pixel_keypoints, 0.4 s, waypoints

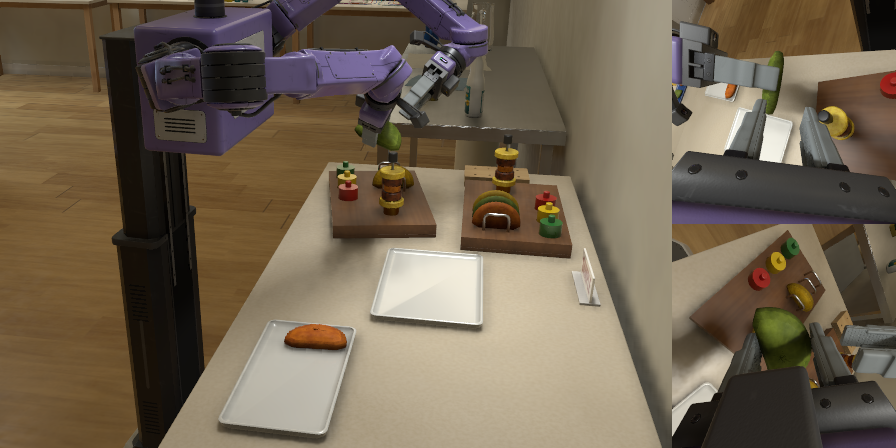R 82 -195 1527, -3 35 93, 45 -83 33, 55. L 151 -243 1570, -65 72 -24, -1 31 95, 38. Base. Camera 649, 1 -92 -39

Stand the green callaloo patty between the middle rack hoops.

R546308507532371508545330506 L604268500569335497573315497 B500500500
